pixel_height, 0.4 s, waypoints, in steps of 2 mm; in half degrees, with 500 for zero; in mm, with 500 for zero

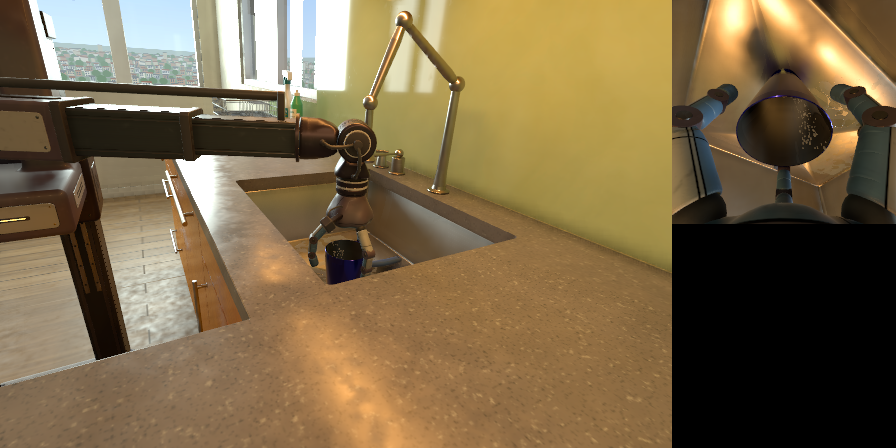R 40 359 633, 0 100 -1, -53 0 85, 113, tips 0 -64 146, 56 32 146, -56 32 146. Camera 1197, 2 40 92, 100 -5 0

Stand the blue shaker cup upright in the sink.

R346251430500500500499t500500500i500500501m501500500
